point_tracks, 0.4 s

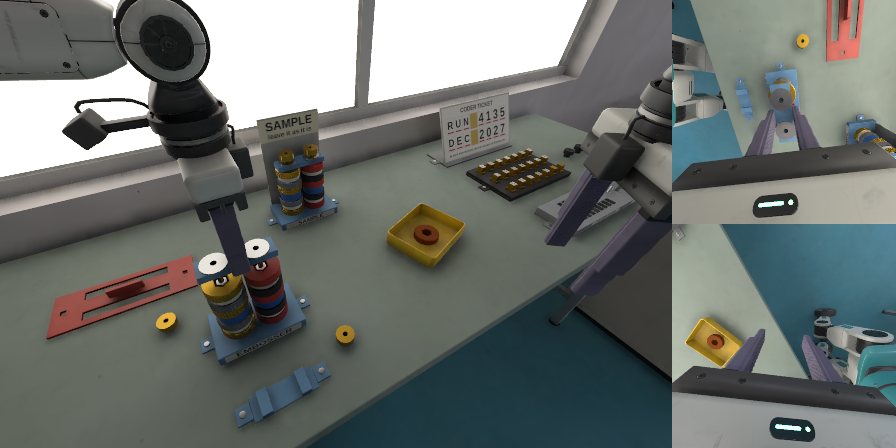R 296 44 367, 0 75 66, -14 65 -74, 69. L -139 44 406, 0 75 66, -48 -58 66, 32. Base. Head -4 41. Camera 1328, 0 -75 -66
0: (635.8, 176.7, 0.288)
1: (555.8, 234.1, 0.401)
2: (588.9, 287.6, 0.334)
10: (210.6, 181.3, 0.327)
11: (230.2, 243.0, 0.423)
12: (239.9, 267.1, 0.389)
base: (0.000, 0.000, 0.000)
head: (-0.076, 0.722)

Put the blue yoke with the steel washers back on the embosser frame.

0: (636.0, 176.7, 0.288)
1: (555.9, 234.1, 0.400)
2: (589.1, 287.7, 0.334)
10: (212.8, 188.0, 0.333)
11: (232.6, 249.3, 0.426)
12: (240.4, 268.9, 0.398)
